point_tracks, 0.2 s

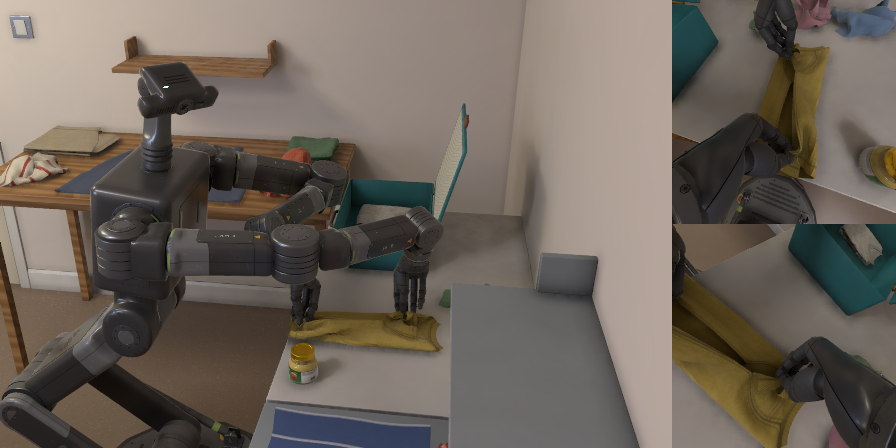R 151 197 1656, -6 100 3, -8 -3 100, 0, tips 12 52 119, 20 55 125, 4 59 127, -13 50 122, -28 52 109. L -78 216 1641, -7 99 -9, -82 -11 -55, 0, tips 16 -43 125, 22 -56 127, 8 -51 126, -13 -47 121, -28 -49 109. Base. Camera 951, 0 -90 -44
0: (403.8, 256.9, 1.653)
1: (401.5, 309.8, 1.646)
2: (400.0, 308.5, 1.666)
3: (0.012, 0.052, 0.119)
4: (0.020, 0.055, 0.125)
5: (0.004, 0.059, 0.127)
6: (-0.013, 0.050, 0.122)
7: (-0.028, 0.052, 0.109)
10: (304.8, 265.3, 1.652)
11: (297.0, 318.0, 1.635)
12: (304.5, 318.3, 1.646)
13: (0.016, -0.043, 0.125)
14: (0.022, -0.056, 0.127)
15: (0.008, -0.051, 0.126)
16: (-0.013, -0.047, 0.121)
17: (-0.028, -0.049, 0.109)
base: (0.000, 0.000, 0.000)

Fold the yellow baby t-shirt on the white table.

0: (404.0, 257.3, 1.656)
1: (401.5, 310.1, 1.649)
2: (400.0, 308.9, 1.668)
3: (0.019, 0.075, 0.105)
4: (0.020, 0.035, 0.115)
5: (0.005, 0.043, 0.119)
10: (304.8, 265.5, 1.653)
11: (296.9, 318.0, 1.636)
12: (304.4, 318.4, 1.647)
13: (0.021, -0.083, 0.101)
14: (0.020, -0.031, 0.114)
15: (0.005, -0.038, 0.119)
